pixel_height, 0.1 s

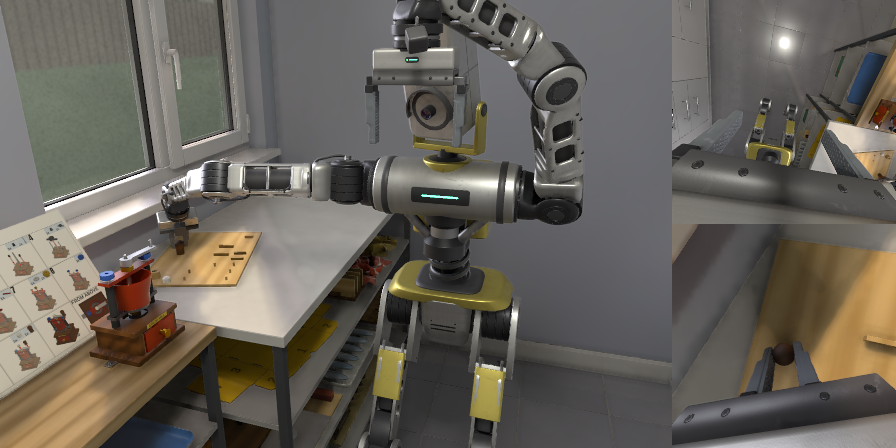R -493 578 1514, -19 88 43, 92 0 40, 26. L 109 139 766, 0 100 0, -93 0 36, 110. Base. Camera 624, -1 33 94, 100 3 0

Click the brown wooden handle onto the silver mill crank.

R177235069500499500474 L414135485 B500500500
